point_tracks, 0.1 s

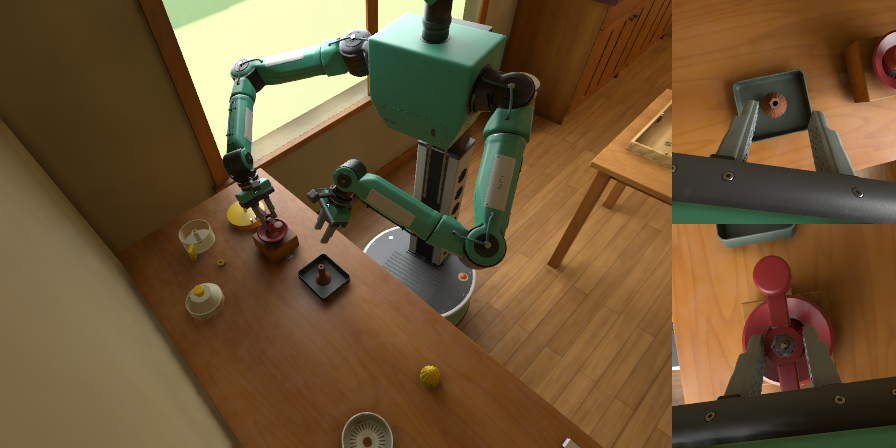R -222 -20 1331, 37 81 44, -73 55 -40, 34. L -41 25 1169, -38 72 58, -35 -69 63, 46. Base. Camera 1126, -8 -65 -76
0: (250.5, 185.8, 1.278)
1: (274.0, 212.5, 1.342)
2: (261.0, 221.5, 1.320)
10: (336.7, 200.3, 1.100)
11: (317.3, 223.7, 1.190)
12: (324.7, 239.8, 1.148)
base: (0.000, 0.000, 0.000)

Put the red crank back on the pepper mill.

0: (250.9, 187.0, 1.282)
1: (272.6, 214.7, 1.343)
2: (262.9, 221.4, 1.327)
10: (336.7, 200.4, 1.099)
11: (317.3, 223.8, 1.190)
12: (324.6, 239.9, 1.148)
